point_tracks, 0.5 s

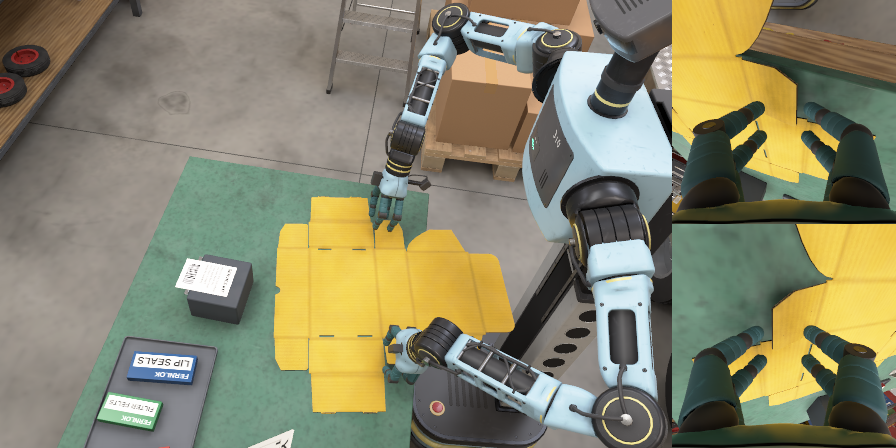R 112 -12 1418, -23 83 50, 12 54 -83, 40, tips 18 -28 131, 19 28 131, -19 28 131, -19 -28 131. L 124 274 1191, -25 31 92, -5 94 -34, 40, tips 18 28 131, 19 -28 131, -19 -28 131, -19 28 131. Base. Camera 1135, 6 -62 -78
0: (394.2, 175.5, 1.357)
1: (378.2, 211.6, 1.443)
2: (382.7, 224.6, 1.392)
3: (0.018, -0.028, 0.131)
4: (0.019, 0.028, 0.131)
5: (-0.019, 0.028, 0.131)
6: (-0.019, -0.028, 0.131)
10: (416.7, 348.8, 1.081)
11: (394.5, 370.1, 1.181)
12: (395.0, 340.8, 1.202)
13: (0.018, 0.028, 0.131)
14: (0.019, -0.028, 0.131)
15: (-0.019, -0.028, 0.131)
16: (-0.019, 0.028, 0.131)
base: (0.000, 0.000, 0.000)

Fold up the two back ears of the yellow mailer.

0: (395.7, 192.0, 1.342)
1: (378.3, 219.7, 1.442)
2: (381.3, 236.8, 1.399)
10: (413.0, 331.5, 1.116)
11: (392.5, 364.2, 1.201)
12: (391.2, 336.7, 1.231)
13: (0.018, 0.027, 0.131)
